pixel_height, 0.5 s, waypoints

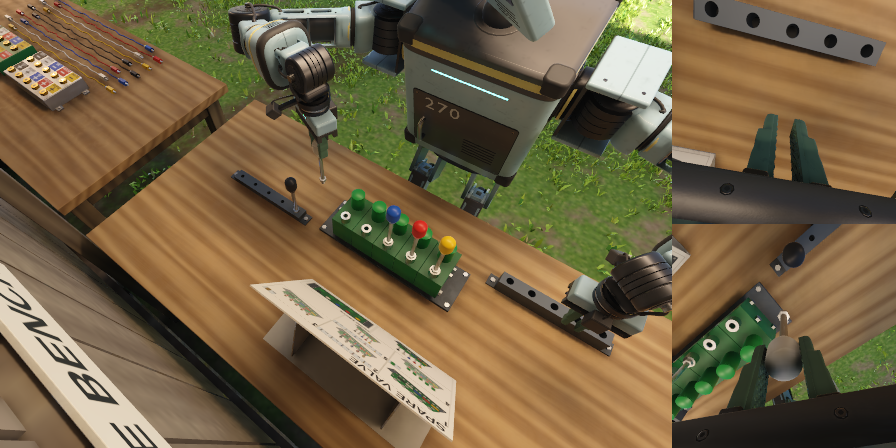R -58 631 596, 1 100 1, -47 0 89, 30. L 450 734 212, -1 100 0, 80 1 -60, 14. Base. Camera 904, -3 85 52, 100 3 0

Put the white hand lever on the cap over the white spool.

R348169279498408500470 L573321171 B500500500
